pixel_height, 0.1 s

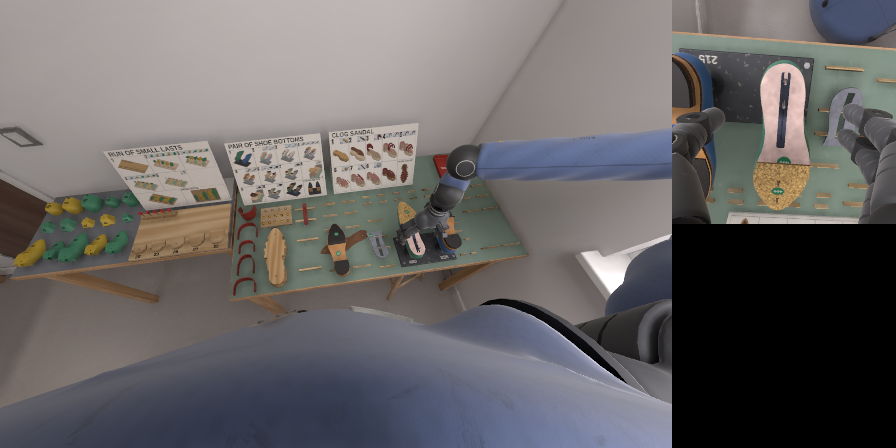R 321 782 384, 1 100 -2, -99 0 -15, 124, tips 0 -75 177, 15 71 178, -15 72 178. Base. Camera 943, 0 87 49, 100 0 0

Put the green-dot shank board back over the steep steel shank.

R419235161500500500483t500506500i500487500m500488500 B500500500
